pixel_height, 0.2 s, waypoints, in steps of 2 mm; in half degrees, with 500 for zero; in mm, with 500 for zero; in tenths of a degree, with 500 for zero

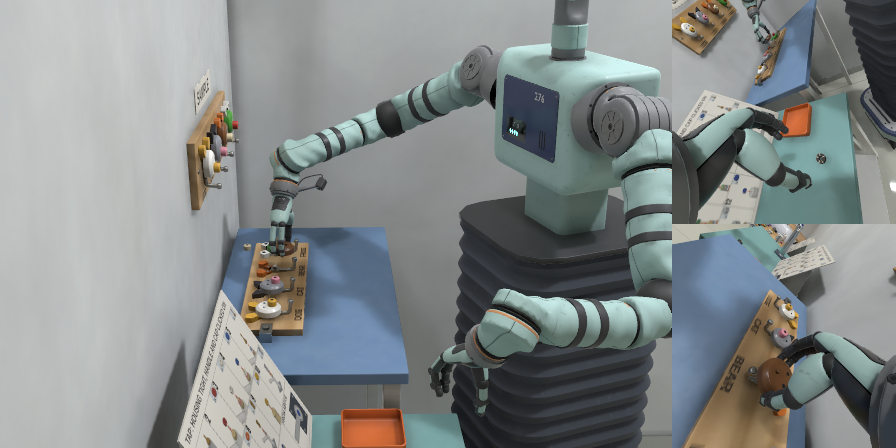R -126 724 1690, 1 100 2, -29 2 -96, 45, tips 13 9 105, 20 66 105, 5 67 105. L 184 705 1055, 1 100 -1, 66 -1 -75, 61, tips 13 -2 105, 20 -76 106, 6 -76 106. Base. Camera 1639, 0 37 93, 100 1 0

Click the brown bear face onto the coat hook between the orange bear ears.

R275251452499475500485t501519498i499491499m500491498 L460397467500500500499t500500500i500501500m500500500 B500500500
